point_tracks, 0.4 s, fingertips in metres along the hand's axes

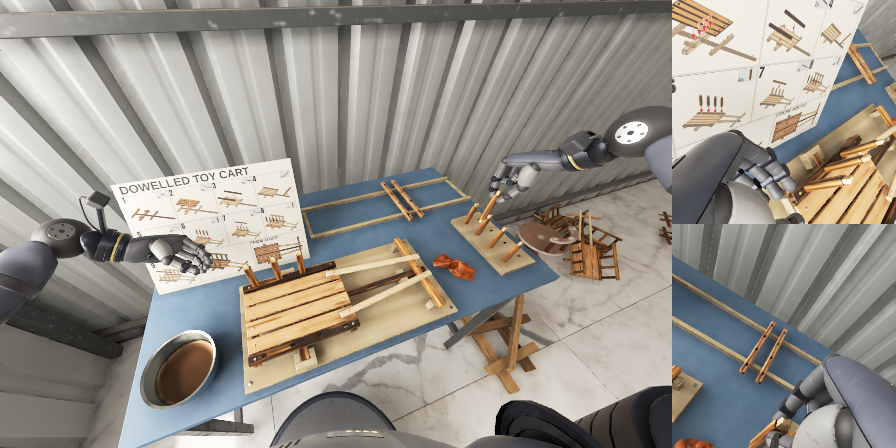R 385 -68 535, -16 72 67, -33 -68 65, 0, tips 14 35 124, 16 55 126, 6 45 63, -10 42 56, -22 42 51. L -306 94 504, 82 57 2, -19 31 -93, 20, tips 15 -29 124, 21 -64 126, 4 -64 125, -12 -65 122, -28 -67 110. Base. Camera 582, 0 -69 -73
0: (534.4, 146.8, 0.454)
1: (499.6, 197.1, 0.529)
2: (492.9, 192.0, 0.542)
3 thumb: (0.014, 0.035, 0.124)
4 index: (0.016, 0.055, 0.126)
5 middle: (0.006, 0.045, 0.063)
6 ring: (-0.010, 0.042, 0.056)
7 little: (-0.022, 0.042, 0.051)
10: (154.4, 234.3, 0.501)
11: (192.2, 269.0, 0.485)
12: (205.6, 260.5, 0.522)
13 thumb: (0.015, -0.029, 0.124)
14 index: (0.021, -0.064, 0.126)
15 middle: (0.004, -0.064, 0.125)
16 ring: (-0.012, -0.065, 0.122)
17 little: (-0.028, -0.067, 0.110)
base: (0.000, 0.000, 0.000)

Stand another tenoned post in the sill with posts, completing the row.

0: (488.0, 151.2, 0.446)
1: (459.1, 201.6, 0.520)
2: (453.3, 196.4, 0.533)
3 thumb: (0.016, 0.047, 0.121)
4 index: (0.018, 0.043, 0.122)
6 ring: (-0.010, 0.043, 0.056)
7 little: (-0.021, 0.042, 0.052)
10: (154.3, 234.3, 0.501)
11: (192.1, 269.1, 0.485)
12: (205.6, 260.5, 0.522)
13 thumb: (0.015, -0.029, 0.125)
15 middle: (0.004, -0.064, 0.126)
